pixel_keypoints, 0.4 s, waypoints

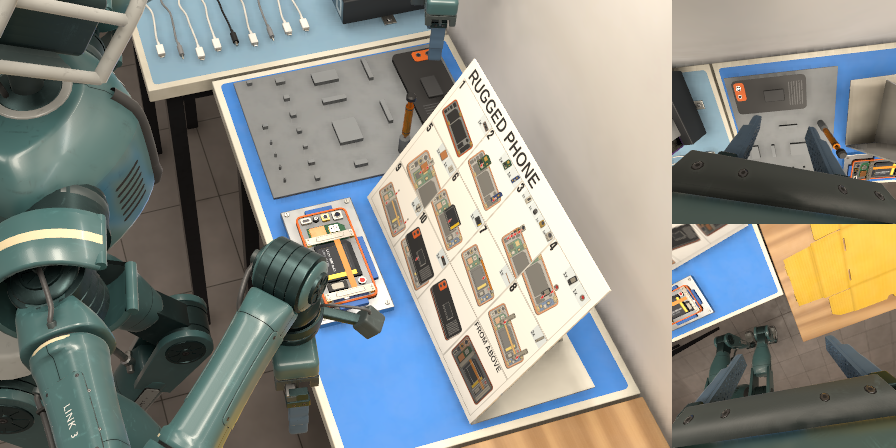R -51 177 1257, -2 61 79, 14 79 -60, 110. L 158 -299 1750, -3 61 79, -3 79 -61, 62. Base. Camera 1360, 2 -61 -79

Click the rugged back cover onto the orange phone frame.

R454644500 L604169543606277542589228539
